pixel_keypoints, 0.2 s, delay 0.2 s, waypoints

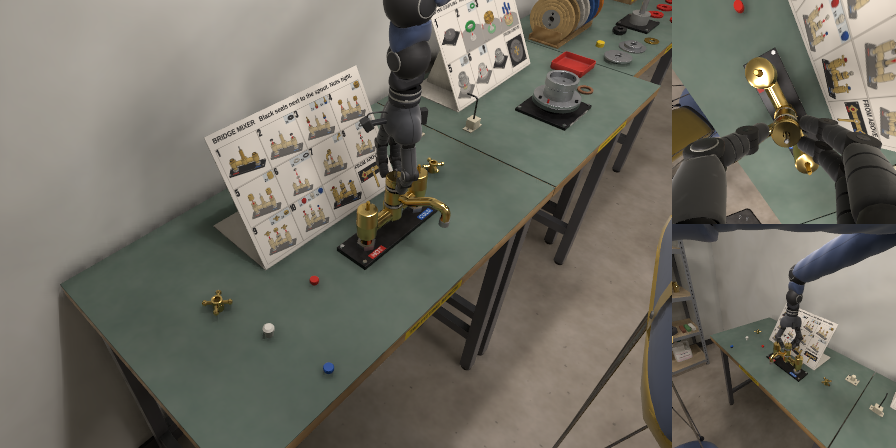R 126 -100 1106, -1 73 68, -27 -66 70, 38, tips 0 -31 177, 15 30 178, -15 29 178. Camera 844, 0 -73 -69

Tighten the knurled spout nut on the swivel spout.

R564354500563437504556417496t500510497i500493498m500493498
